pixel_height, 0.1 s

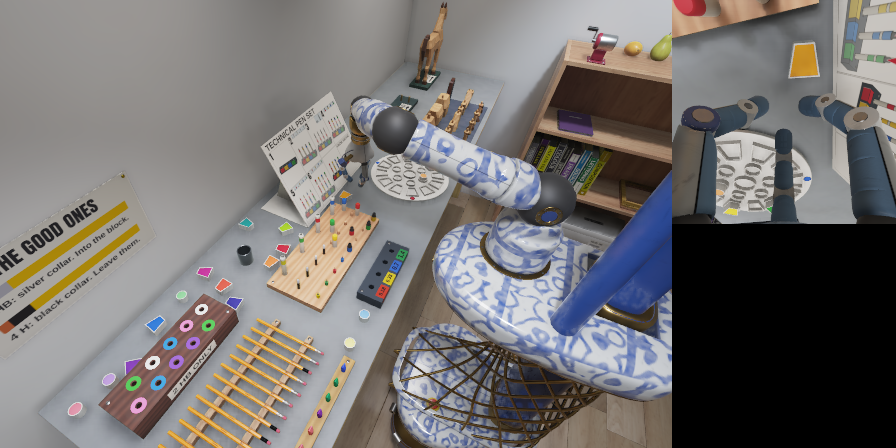R 84 744 965, 0 100 0, -36 0 93, 32, tips 0 -24 146, 21 12 146, -21 12 147. Base. Camera 822, 1 70 71, 100 -2 0

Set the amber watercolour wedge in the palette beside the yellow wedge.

R347182069500493501501t500500500i500500500m500500500
